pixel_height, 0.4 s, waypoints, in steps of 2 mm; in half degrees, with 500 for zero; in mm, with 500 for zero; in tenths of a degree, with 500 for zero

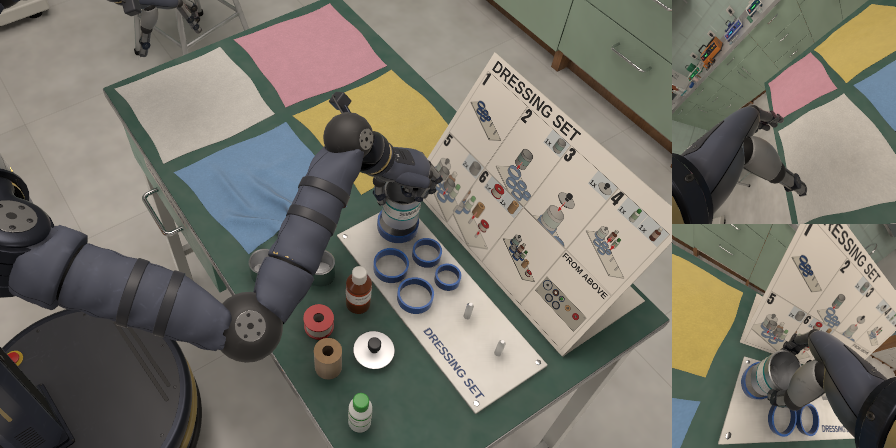R 112 971 752, 0 100 0, 95 0 30, 59, tips 15 11 124, 24 84 125, 6 84 125, -10 43 56, -22 41 51. L -325 918 1093, 0 100 0, -79 0 -61, 96, tips 15 12 123, 21 -106 124, 4 -106 125, -13 -107 122, -28 -104 102. Base. Camera 1895, 0 82 58, 100 0 0

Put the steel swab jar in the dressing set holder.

R401193460500500500485t501521497i499490499m500489498r500500500l500501500 L169038488500500500500 B500500500
